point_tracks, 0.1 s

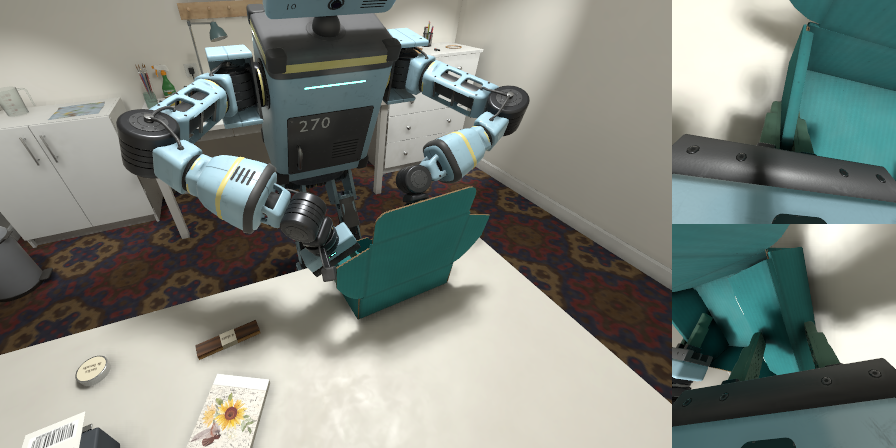R 28 109 707, 42 58 70, -82 57 2, 50. L 241 90 797, 24 96 15, -91 28 -31, 9. Base. Camera 1391, -2 -79 -62
0: (324.1, 242.5, 0.623)
1: (360.0, 262.1, 0.707)
2: (334.6, 279.5, 0.708)
10: (419.3, 213.0, 0.779)
11: (424.1, 259.7, 0.792)
12: (433.4, 256.2, 0.801)
base: (0.000, 0.000, 0.000)

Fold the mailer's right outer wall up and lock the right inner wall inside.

0: (335.6, 237.7, 0.641)
1: (361.9, 268.8, 0.719)
2: (335.0, 282.5, 0.707)
10: (417.2, 217.4, 0.793)
11: (423.2, 263.2, 0.804)
12: (431.4, 260.0, 0.812)
